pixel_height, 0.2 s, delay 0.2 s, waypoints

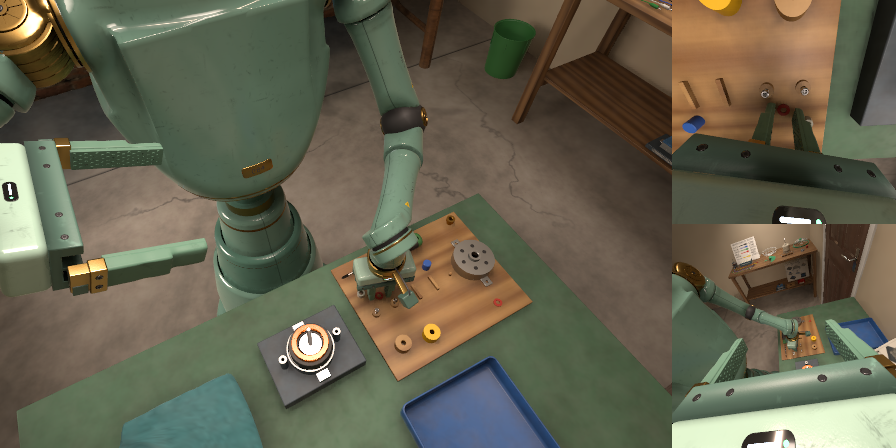R -146 285 226, 79 41 46, 49 3 -87, 110. L 93 794 383, 1 100 0, -98 1 -19, 25. Base. Camera 820, 0 82 57, 100 0 0

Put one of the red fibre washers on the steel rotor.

R167198535500500500500 L379292020500500500499 B500500500
